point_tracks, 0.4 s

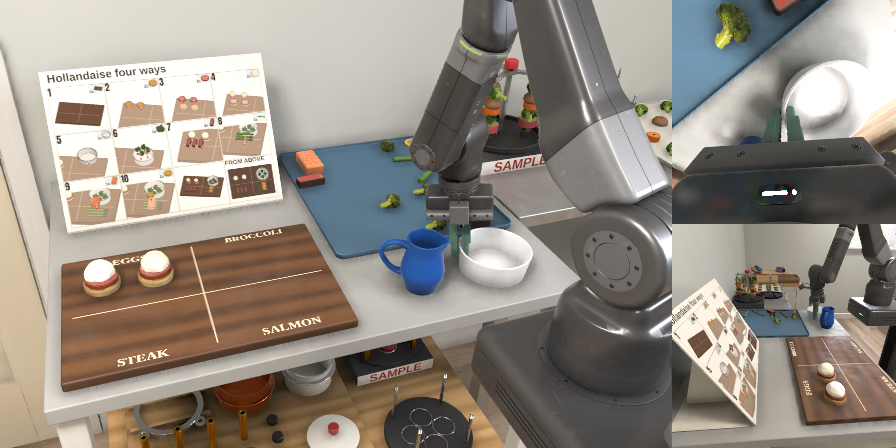R 222 43 1142, 11 84 52, 98 0 -21, 8. Base. Camera 696, 3 -83 -55
0: (458.4, 188.7, 1.080)
1: (451.2, 247.2, 1.145)
2: (466.9, 247.3, 1.140)
base: (0.000, 0.000, 0.000)

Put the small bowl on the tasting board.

0: (458.5, 189.0, 1.080)
1: (452.2, 247.5, 1.145)
2: (466.1, 247.6, 1.140)
